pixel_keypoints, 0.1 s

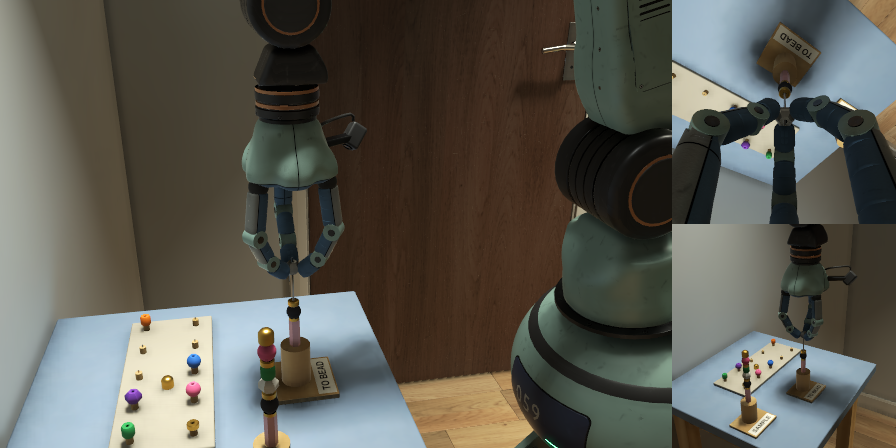R -45 38 665, 0 93 38, 25 37 -90, 11, tips 0 -12 147, 12 7 147, -12 7 146. Camera 434, 0 -93 -38

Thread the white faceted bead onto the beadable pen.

R453408510455568502457581516t500506496i493495496m507496497
